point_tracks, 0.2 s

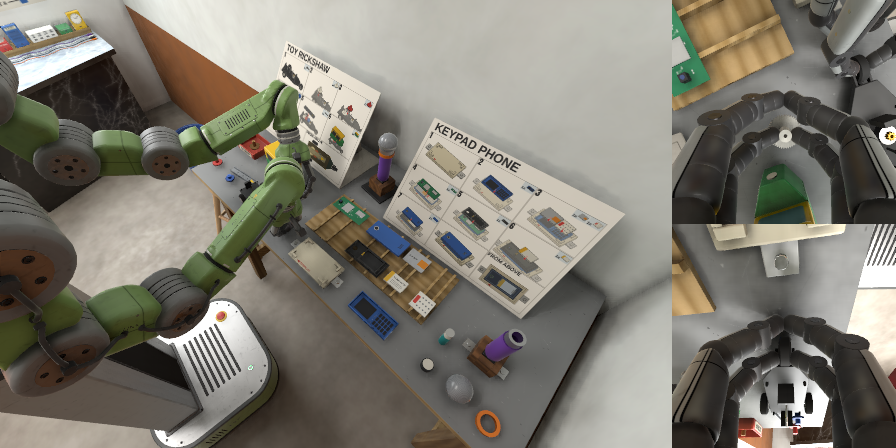R -150 2 863, -18 37 91, -78 52 -36, 0, tips 18 -6 146, 18 7 146, -18 12 146, -18 -12 147. L -102 -92 895, 14 86 49, -95 25 -17, 0, tips 18 6 146, 18 -7 146, -18 -10 146, -18 14 146. Base. Camera 721, -1 -59 -81
0: (282.2, 205.9, 0.753)
1: (284.3, 222.0, 0.867)
2: (278.3, 225.7, 0.859)
3: (0.018, -0.006, 0.146)
4: (0.018, 0.007, 0.146)
5: (-0.018, 0.012, 0.146)
6: (-0.018, -0.012, 0.147)
10: (291.1, 150.7, 0.835)
11: (296.3, 191.9, 0.893)
12: (303.0, 190.3, 0.896)
13: (0.018, 0.006, 0.146)
14: (0.018, -0.007, 0.146)
15: (-0.018, -0.010, 0.146)
16: (-0.018, 0.014, 0.146)
base: (0.000, 0.000, 0.000)

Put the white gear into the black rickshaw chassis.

0: (282.2, 206.2, 0.754)
1: (284.3, 222.3, 0.867)
2: (278.3, 226.0, 0.860)
3: (0.018, -0.003, 0.144)
4: (0.018, 0.003, 0.144)
5: (-0.018, 0.006, 0.144)
6: (-0.018, -0.005, 0.145)
10: (288.9, 147.6, 0.827)
11: (294.5, 189.4, 0.885)
12: (301.3, 187.7, 0.888)
13: (0.018, 0.002, 0.144)
14: (0.018, -0.002, 0.144)
15: (-0.018, -0.005, 0.144)
16: (-0.018, 0.008, 0.144)
